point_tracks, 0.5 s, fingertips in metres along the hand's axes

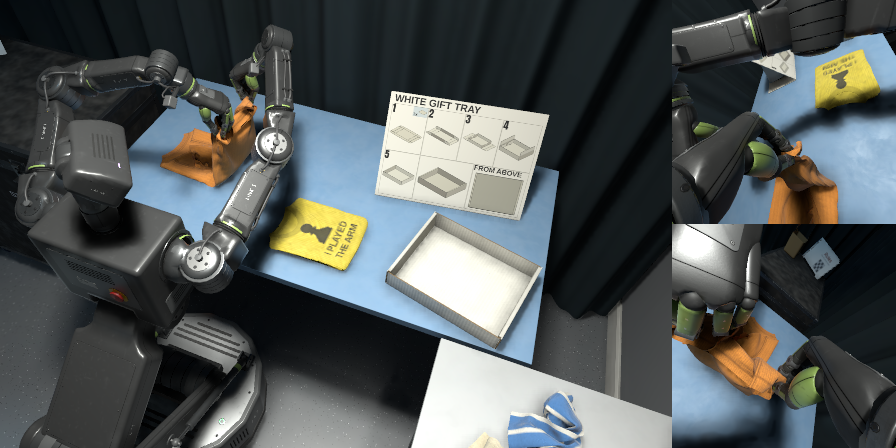R -254 -356 1420, -1 64 77, -94 -27 21, 0, tips 17 35 124, 22 50 125, 4 45 125, -12 47 121, -27 49 109. L -311 -247 1331, -2 63 78, -99 10 -11, 0, tips 16 -40 125, 22 -52 126, 9 -52 126, -13 -48 121, -27 -49 109. Base. Camera 1892, 1 -63 -78
0: (240.3, 61.0, 1.328)
1: (249.2, 99.1, 1.418)
2: (242.9, 97.6, 1.422)
3 thumb: (0.017, 0.035, 0.124)
4 index: (0.022, 0.050, 0.125)
5 middle: (0.004, 0.045, 0.125)
6 ring: (-0.012, 0.047, 0.121)
7 little: (-0.027, 0.049, 0.109)
10: (211.2, 93.7, 1.237)
11: (215.1, 131.3, 1.330)
12: (222.7, 130.7, 1.332)
13 thumb: (0.016, -0.040, 0.125)
14 index: (0.022, -0.052, 0.126)
15 middle: (0.009, -0.052, 0.126)
16 ring: (-0.013, -0.048, 0.121)
17 little: (-0.027, -0.049, 0.109)
base: (0.000, 0.000, 0.000)

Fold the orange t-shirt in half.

0: (233.1, 59.7, 1.334)
1: (242.4, 97.9, 1.424)
2: (236.3, 96.2, 1.429)
3 thumb: (0.020, 0.069, 0.107)
4 index: (0.018, 0.028, 0.115)
5 middle: (0.005, 0.037, 0.120)
10: (202.6, 91.6, 1.244)
11: (207.1, 129.2, 1.336)
12: (214.7, 128.5, 1.338)
13 thumb: (0.020, -0.078, 0.104)
14 index: (0.019, -0.031, 0.116)
15 middle: (0.005, -0.040, 0.119)
16 ring: (-0.013, -0.047, 0.121)
